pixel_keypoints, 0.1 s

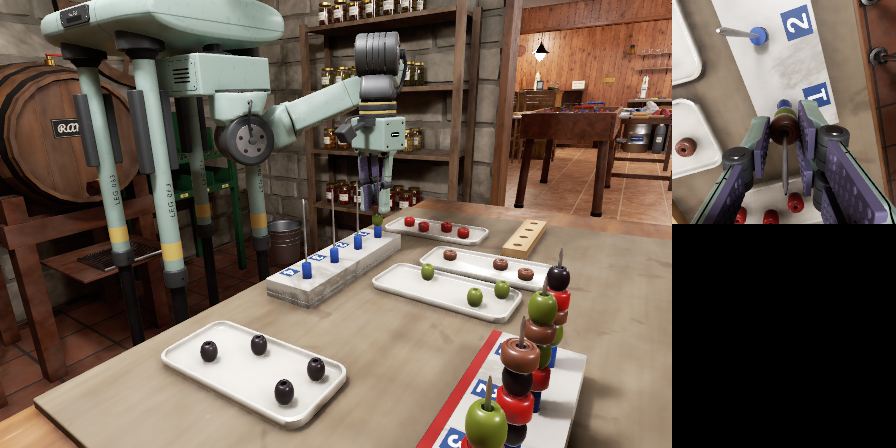R 75 -41 754, 3 96 29, -60 -21 77, 21. Base. Camera 291, -3 -96 -29

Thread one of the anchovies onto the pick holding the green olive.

R540366501547469504534464498
